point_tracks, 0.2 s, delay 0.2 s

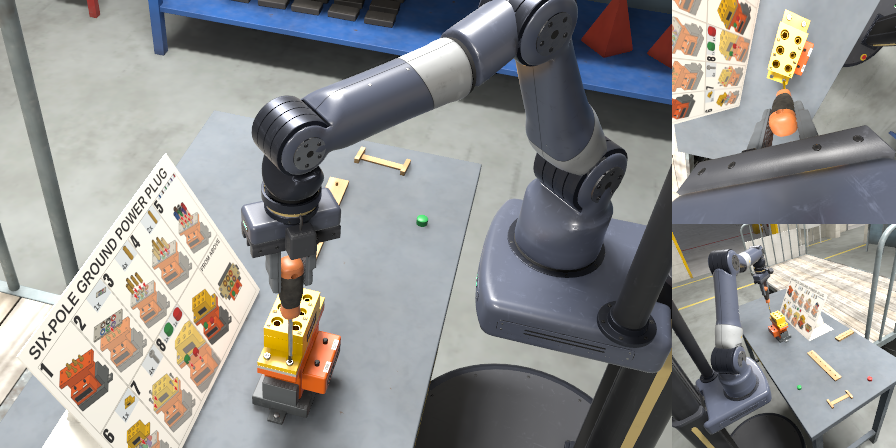R -57 68 1058, -4 74 68, 93 -21 29, 31. Base. Camera 1893, 4 -74 -68
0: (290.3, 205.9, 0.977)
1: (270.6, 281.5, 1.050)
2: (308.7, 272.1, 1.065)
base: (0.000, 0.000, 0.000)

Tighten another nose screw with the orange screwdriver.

0: (292.9, 205.0, 0.978)
1: (287.6, 287.2, 1.044)
2: (296.6, 264.7, 1.074)
